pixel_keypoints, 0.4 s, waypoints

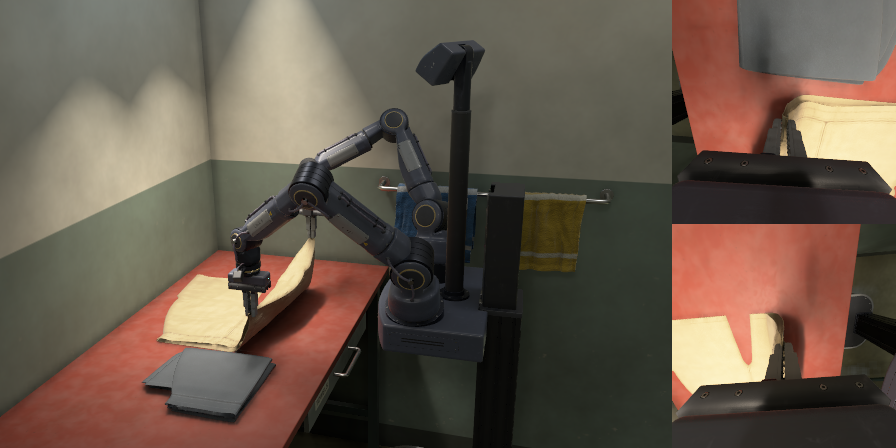R -82 34 2219, 2 95 31, 96 7 -27, 2. L -240 249 1863, 1 95 32, -96 -8 27, 8. Base. Camera 1768, -2 -95 -32

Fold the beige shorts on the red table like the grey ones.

R462449501462500500465500502 L407565501406622500413624501 B500500500
